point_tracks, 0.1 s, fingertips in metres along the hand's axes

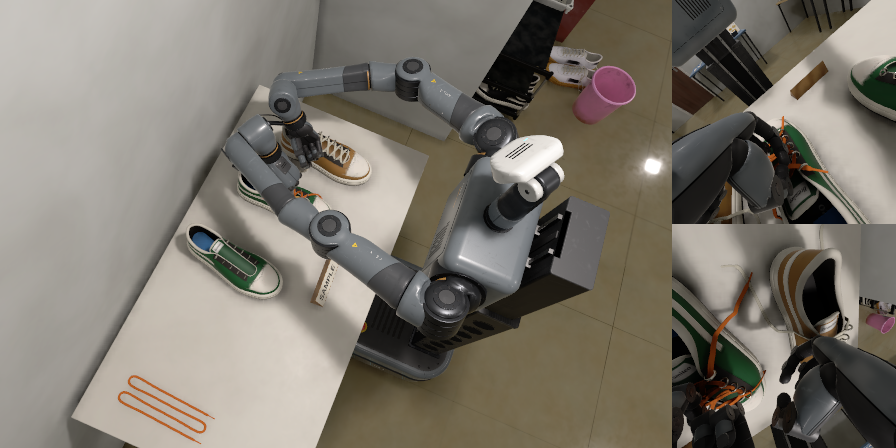R -76 -158 1474, 23 96 13, 31 -20 93, 4, tips 17 32 108, 25 60 109, 6 44 75, -13 41 67. L -157 -95 1467, -20 34 92, -85 -53 1, 0, tips 17 -39 108, 24 -49 108, 6 -45 64, -14 -42 56. Base. Camera 1452, 11 -34 -93
0: (298.1, 125.8, 1.458)
1: (306.8, 168.0, 1.463)
2: (309.8, 167.1, 1.485)
3 thumb: (0.017, 0.032, 0.108)
4 index: (0.025, 0.060, 0.109)
5 middle: (0.006, 0.044, 0.075)
6 ring: (-0.013, 0.041, 0.067)
10: (284.3, 171.0, 1.357)
11: (276.7, 187.7, 1.467)
12: (282.7, 191.4, 1.467)
13 thumb: (0.017, -0.039, 0.108)
14 index: (0.024, -0.049, 0.108)
15 middle: (0.006, -0.045, 0.064)
16 ring: (-0.014, -0.042, 0.056)
base: (0.000, 0.000, 0.000)

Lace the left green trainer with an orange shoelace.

0: (298.2, 125.7, 1.458)
1: (306.9, 167.9, 1.463)
2: (309.8, 167.0, 1.485)
5 middle: (0.006, 0.044, 0.074)
6 ring: (-0.013, 0.041, 0.066)
10: (282.5, 169.8, 1.356)
11: (275.8, 188.3, 1.465)
12: (281.9, 191.7, 1.464)
13 thumb: (0.018, -0.043, 0.105)
14 index: (0.023, -0.044, 0.105)
15 middle: (0.006, -0.044, 0.064)
16 ring: (-0.013, -0.042, 0.057)
